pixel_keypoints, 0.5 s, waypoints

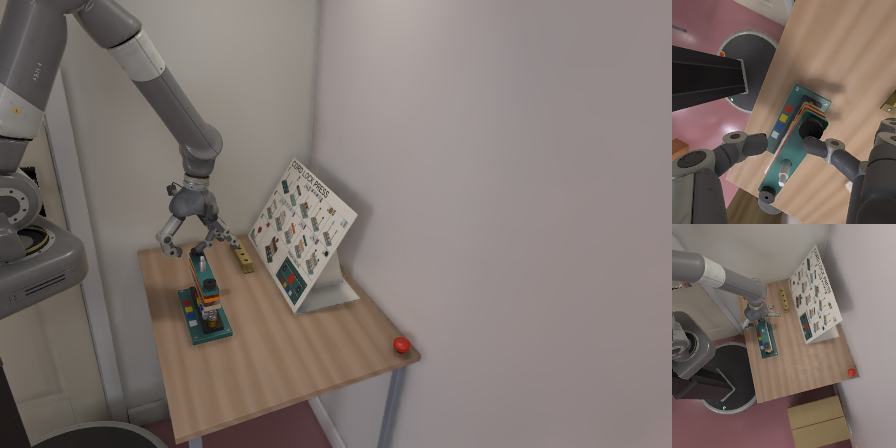R -372 73 1098, -21 93 32, 62 -12 78, 40, tips 0 -31 158, 30 122 159, 0 32 160, -30 124 157. Base. Camera 1543, 9 -88 -46

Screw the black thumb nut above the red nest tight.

R353472519335541514359534519t500500499i500503497m500505504r500500500 B500500500
